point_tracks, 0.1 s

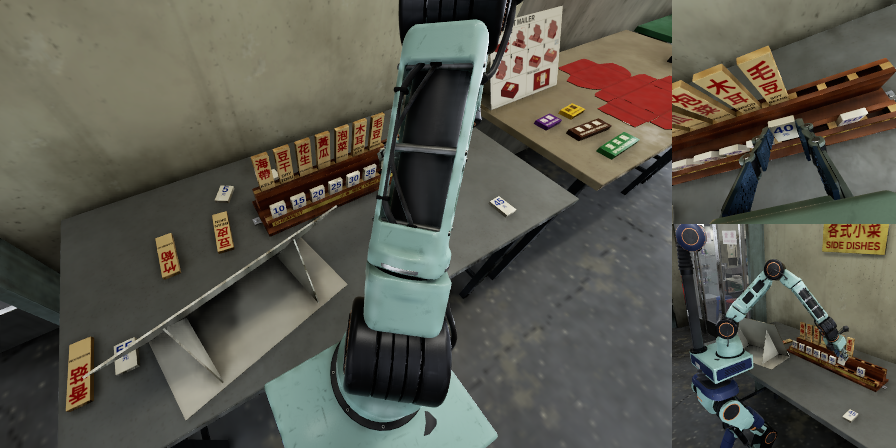R 161 -210 845, -34 7 94, 87 -34 35, 40. Base. Camera 1460, 0 -60 -80
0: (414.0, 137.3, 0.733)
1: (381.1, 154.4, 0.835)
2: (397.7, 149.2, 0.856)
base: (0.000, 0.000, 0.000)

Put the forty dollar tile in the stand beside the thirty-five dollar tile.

0: (413.1, 139.7, 0.740)
1: (382.2, 156.3, 0.844)
2: (395.7, 152.1, 0.861)
